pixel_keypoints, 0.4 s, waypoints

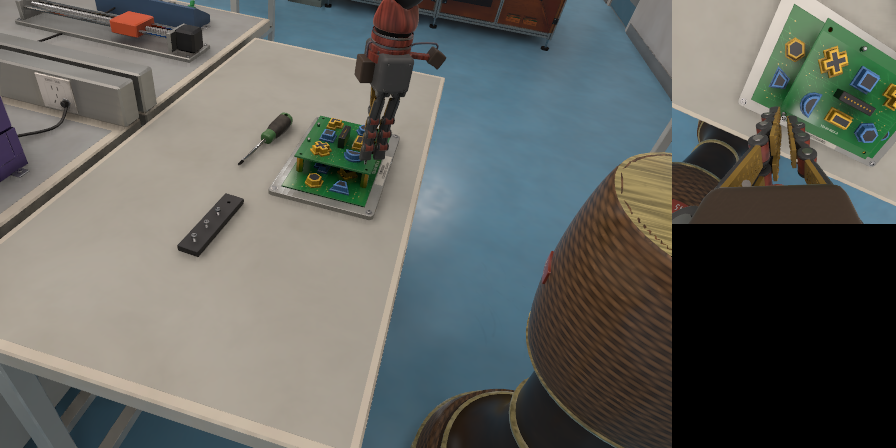R 63 -137 834, -11 75 65, -25 -65 72, 8. Camera 531, 11 -75 -65

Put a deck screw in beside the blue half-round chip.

R548295508539393510535382505
